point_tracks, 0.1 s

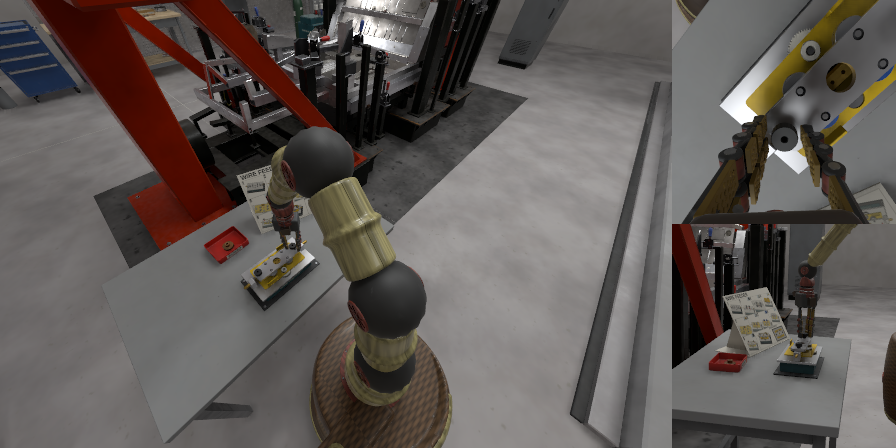R -181 87 956, 0 64 77, -100 3 -3, 36. Base. Camera 924, 0 -63 -77
0: (286.8, 225.8, 0.863)
1: (298.3, 243.6, 0.957)
2: (284.7, 244.1, 0.955)
base: (0.000, 0.000, 0.000)

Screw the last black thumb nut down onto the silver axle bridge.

0: (286.5, 225.8, 0.863)
1: (295.8, 242.6, 0.960)
2: (286.7, 245.2, 0.951)
